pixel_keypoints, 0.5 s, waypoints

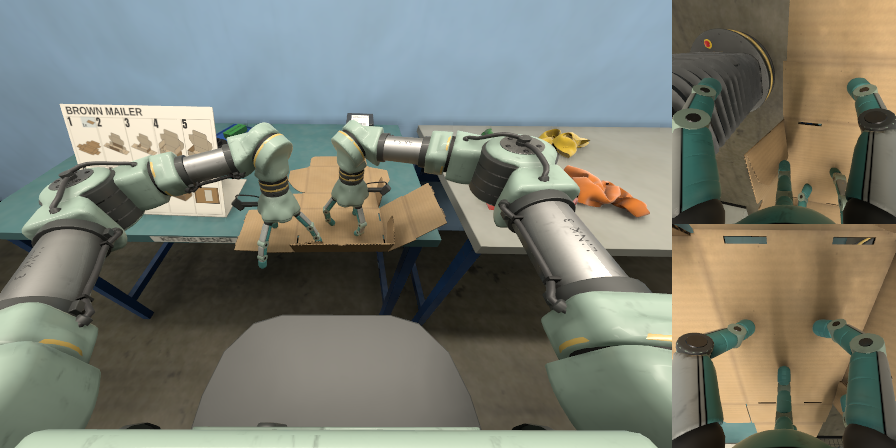R 36 -8 649, 0 68 73, -49 64 -60, 74, tips 0 -45 146, 38 23 147, -39 23 146. L -129 45 572, 0 78 62, -51 -53 67, 142, tips 0 82 146, 71 -41 147, -74 -41 146. Base. Head 0 47. Camera 489, 0 -68 -73

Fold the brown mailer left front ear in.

R513450512518482515503515509t500500500i501501501m495502501 L451439470446479476471532470t500499500i500500500m503500501
